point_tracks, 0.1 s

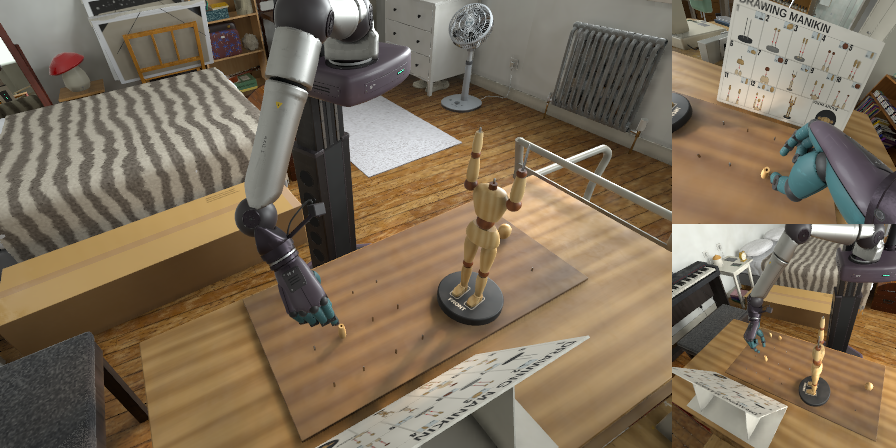R -11 173 761, 40 62 68, 33 59 -74, 15, tips 15 25 124, 16 69 125, 6 43 74, -10 40 66, -22 39 60. Base. Camera 721, -8 -76 -64
0: (301.2, 279.3, 0.680)
1: (326.6, 304.2, 0.774)
2: (332.5, 317.8, 0.748)
3: (0.015, 0.025, 0.124)
4: (0.016, 0.069, 0.125)
5: (0.006, 0.043, 0.074)
6: (-0.010, 0.040, 0.066)
7: (-0.022, 0.039, 0.060)
base: (0.000, 0.000, 0.000)

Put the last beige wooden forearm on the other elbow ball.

0: (298.4, 292.1, 0.701)
1: (324.0, 315.7, 0.794)
2: (329.0, 329.7, 0.767)
3: (0.016, 0.026, 0.124)
4: (0.015, 0.068, 0.125)
7: (-0.021, 0.039, 0.060)
